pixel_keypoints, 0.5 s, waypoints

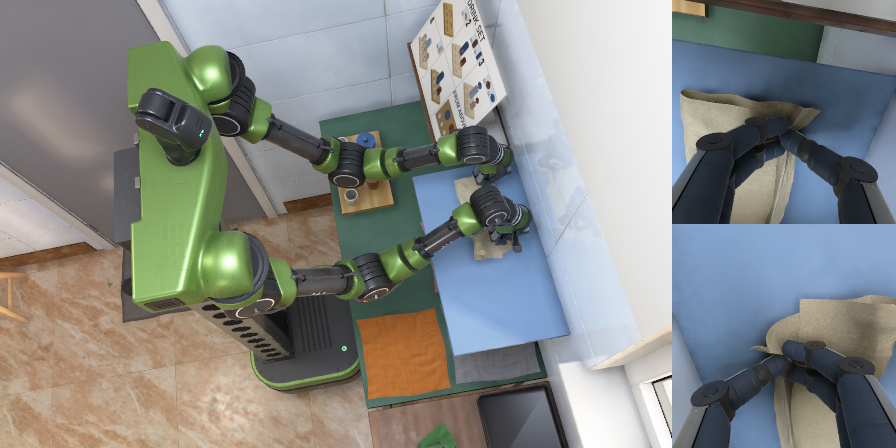R 448 35 1519, 12 39 92, -99 15 6, 0, tips 0 -4 141, 12 7 144, -12 7 144. L 424 -120 1587, 11 39 91, 97 -24 -2, 0, tips 0 5 142, 12 -5 144, -12 -5 144. Base. Camera 1825, -13 -38 -91

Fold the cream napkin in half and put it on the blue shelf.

R670484471671510472663512473t500515491i500487493m500487494 L651392473654422474644426475t500483490i500513494m500514494 B500500500
